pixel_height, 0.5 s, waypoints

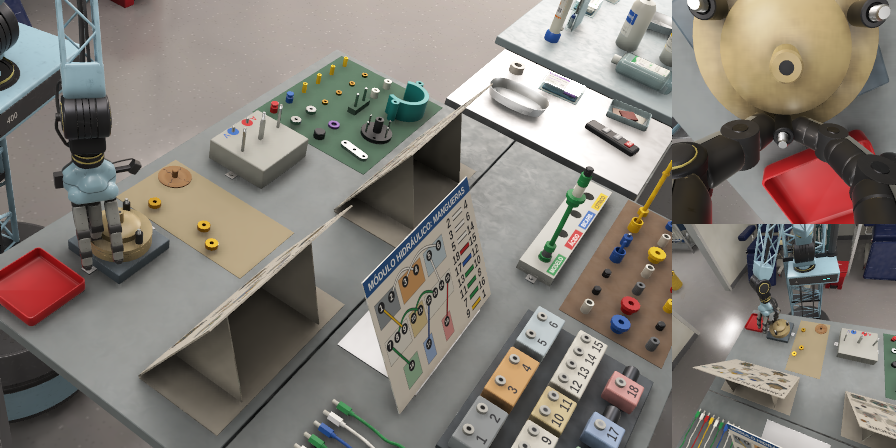R -303 1157 1173, 0 100 0, 43 0 -90, 9, tips 0 -18 175, 30 94 176, 0 14 178, -30 94 176. Base. Camera 1239, 12 67 74, 98 -18 0

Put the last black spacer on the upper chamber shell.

R091225082500500500503t500498500i500500500m500501500r500500500 B500500500
